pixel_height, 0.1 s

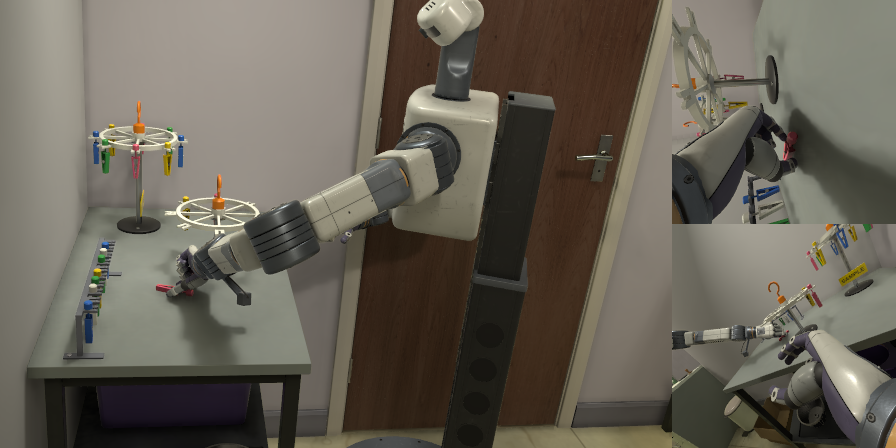R 56 675 1667, -7 20 -98, -98 -18 3, 44, tips 15 17 124, 24 76 125, 7 76 126, -10 40 66, -21 39 60. L -279 735 1434, -72 68 16, -21 0 -98, 18, tips 15 -24 125, 15 -70 125, 6 -44 74, -10 -40 66, -22 -39 60. Base. Camera 748, 3 36 93, 100 -10 0

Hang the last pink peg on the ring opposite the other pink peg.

R331235074500500500499t500500500i499500500m500501500r500500500l500500500 L176287013500500500493t500494500i500504500m499500499r500500499l500500500 B500500500
